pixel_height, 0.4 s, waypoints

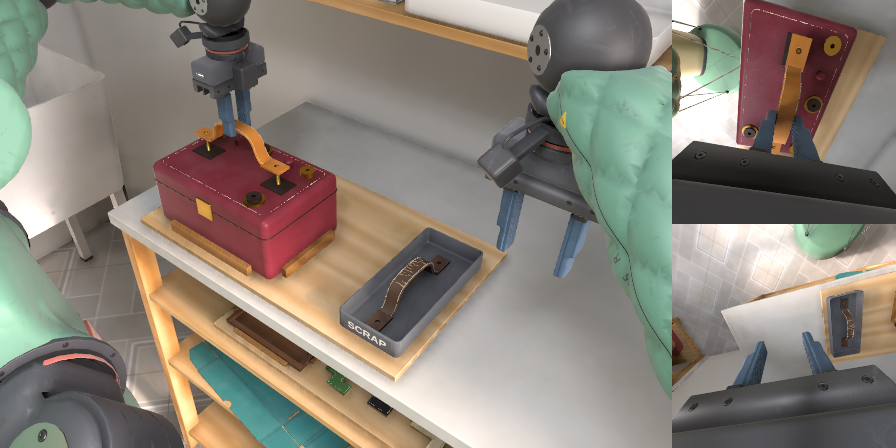R 192 396 451, 0 100 0, -77 0 64, 50. L -166 487 868, 0 100 0, 64 0 77, 23. Camera 708, -1 63 78, 100 1 0

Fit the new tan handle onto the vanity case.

R534249312 L237129210500500500477
